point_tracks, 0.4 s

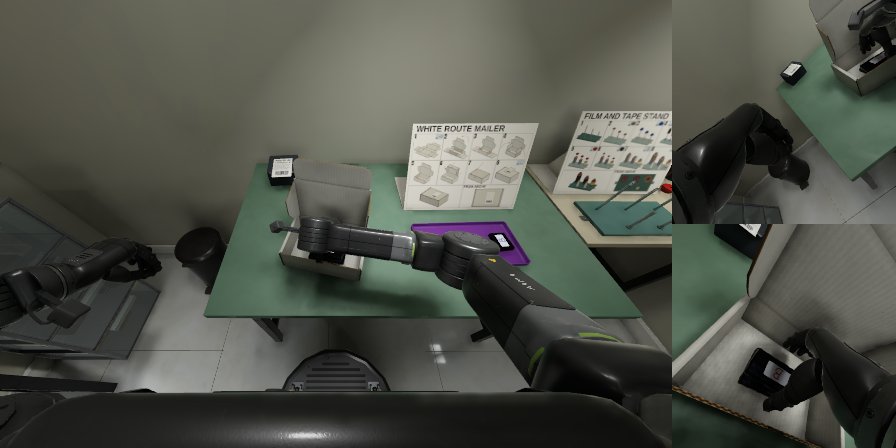R -37 59 699, 0 61 79, 23 -77 60, 90, tips 15 -6 125, 21 99 126, 3 99 126, -13 100 122, -28 99 105. L -397 99 482, 4 44 90, -20 88 -43, 0, tips 15 -44 124, 21 -53 126, 4 -50 125, -12 -51 122, -27 -53 109. Base. Head 0 52. Camera 643, 0 -62 -79
0: (321.5, 217.7, 0.604)
1: (318.5, 257.2, 0.666)
2: (327.6, 228.2, 0.732)
3: (0.015, -0.006, 0.125)
4: (0.021, 0.099, 0.126)
5: (0.003, 0.099, 0.126)
6: (-0.013, 0.100, 0.122)
7: (-0.028, 0.099, 0.105)
10: (94.5, 250.5, 0.375)
11: (147.8, 273.6, 0.478)
12: (152.9, 264.6, 0.486)
13: (0.015, -0.044, 0.124)
14: (0.021, -0.053, 0.126)
15: (0.004, -0.050, 0.125)
16: (-0.012, -0.051, 0.122)
17: (-0.027, -0.053, 0.109)
base: (0.000, 0.000, 0.000)
head: (-0.001, 0.900)

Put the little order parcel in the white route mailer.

0: (321.1, 212.0, 0.530)
1: (318.0, 257.0, 0.592)
2: (328.1, 224.8, 0.658)
5: (0.004, 0.099, 0.126)
7: (-0.027, 0.100, 0.105)
10: (94.5, 250.5, 0.375)
11: (147.8, 273.6, 0.478)
12: (153.0, 264.5, 0.486)
13: (0.015, -0.047, 0.122)
14: (0.021, -0.051, 0.124)
15: (0.004, -0.049, 0.125)
17: (-0.027, -0.054, 0.109)
head: (0.001, 0.899)
